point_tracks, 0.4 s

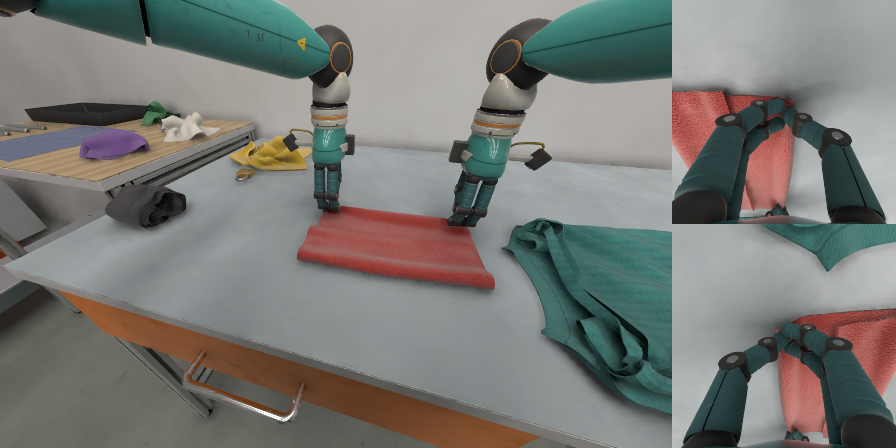R 225 -12 410, -1 81 58, -25 56 -79, 0, tips 0 -4 145, 12 6 145, -12 7 146. L -8 -42 452, 1 82 58, 24 -56 79, 0, tips 0 7 146, 12 -7 147, -12 -6 146. Base. Head 14 35. Camera 409, 0 -81 -58
0: (483.7, 150.8, 0.340)
1: (456.8, 213.5, 0.418)
2: (458.8, 219.4, 0.402)
3: (0.000, -0.004, 0.145)
4: (0.012, 0.006, 0.145)
5: (-0.012, 0.007, 0.146)
10: (329.2, 140.8, 0.383)
11: (332.2, 199.6, 0.460)
12: (329.6, 204.4, 0.444)
13: (0.000, 0.007, 0.146)
14: (0.012, -0.007, 0.147)
15: (-0.012, -0.006, 0.146)
base: (0.000, 0.000, 0.000)
head: (0.249, 0.619)

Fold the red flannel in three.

0: (491.2, 144.4, 0.319)
1: (460.6, 210.7, 0.399)
2: (463.3, 217.1, 0.383)
3: (0.000, 0.022, 0.129)
4: (0.012, -0.014, 0.135)
5: (-0.012, -0.013, 0.135)
10: (325.7, 134.0, 0.355)
11: (329.4, 197.0, 0.434)
12: (327.0, 202.3, 0.418)
13: (0.000, -0.020, 0.129)
14: (0.012, 0.013, 0.136)
15: (-0.012, 0.013, 0.136)
head: (0.251, 0.621)
